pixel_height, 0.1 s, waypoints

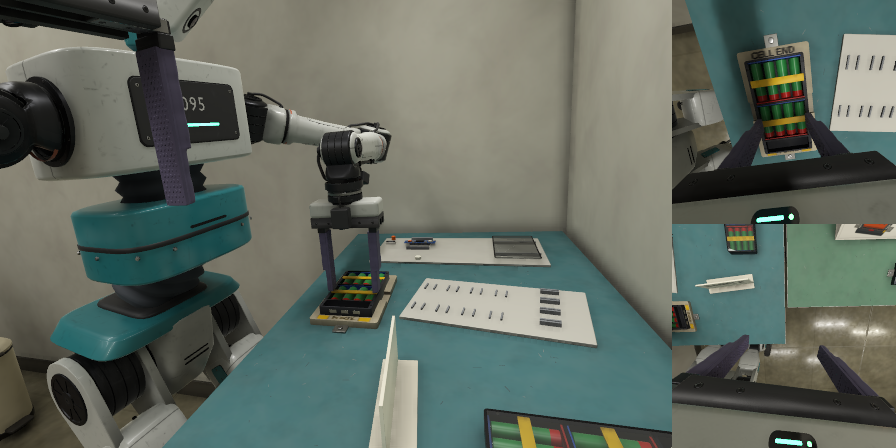R -166 31 247, 0 100 0, -46 0 -89, 128. L 5 284 682, 0 100 0, 95 0 -31, 77. Base. Camera 329, -2 23 97, 99 10 0

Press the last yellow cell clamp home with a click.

R094207297 L352283044500500500481 B500500500
